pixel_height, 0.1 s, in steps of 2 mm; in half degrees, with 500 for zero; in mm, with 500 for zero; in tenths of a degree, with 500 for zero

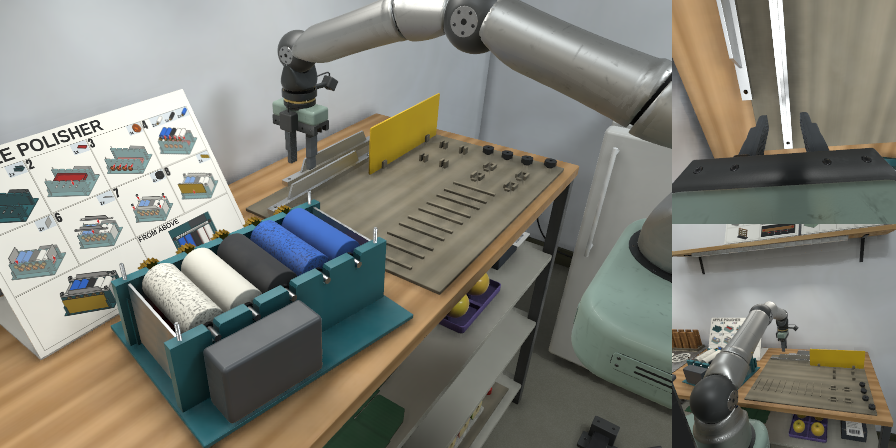R -73 494 1076, 0 100 0, 79 0 -61, 41. Base. Camera 1408, 0 52 86, 100 0 0

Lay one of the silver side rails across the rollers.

R311159450500500500500
